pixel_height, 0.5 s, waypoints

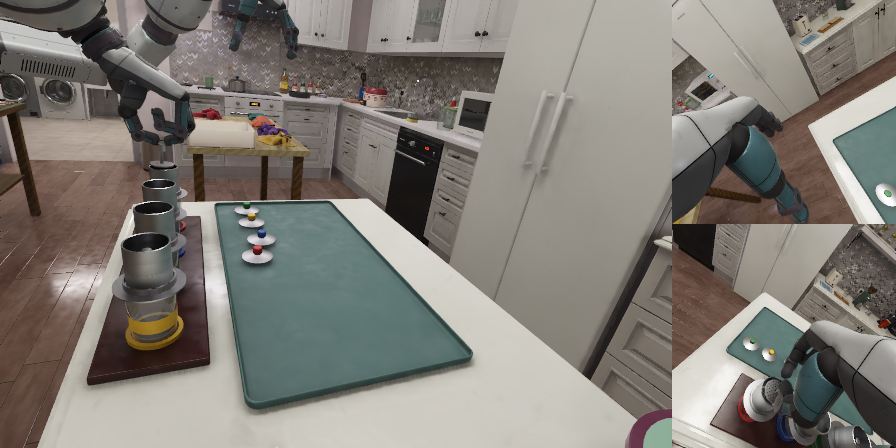R -313 168 691, 0 100 0, 94 -1 35, 0, tips 24 43 133, 28 69 137, 9 55 84. L -183 -31 993, 0 100 0, -92 0 -38, 119, tips 22 14 152, 30 -130 154, 6 -130 154. Camera 353, 4 39 92, 99 -11 0

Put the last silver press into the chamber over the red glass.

R164162151500500500501t501503499i500497498m500500501 L263047383500500500500
